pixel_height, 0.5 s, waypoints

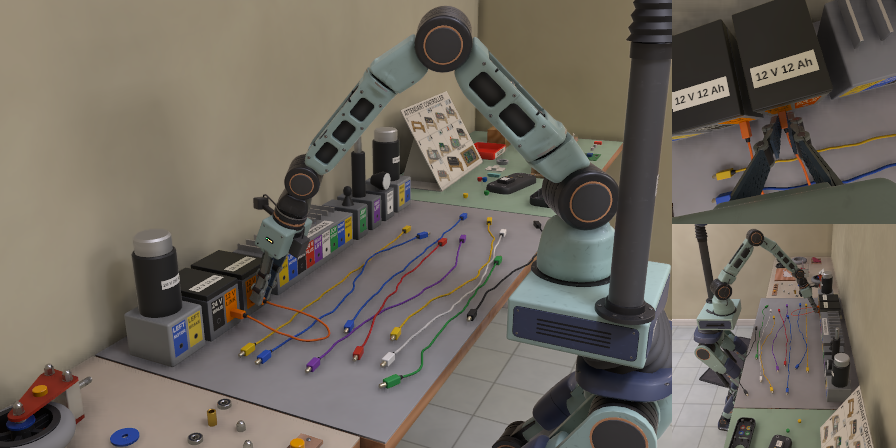R -171 608 1350, -36 91 21, 49 0 87, 12. Base. Camera 661, -1 33 95, 100 3 0

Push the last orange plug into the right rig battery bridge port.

R260292052500500499513 B500500500
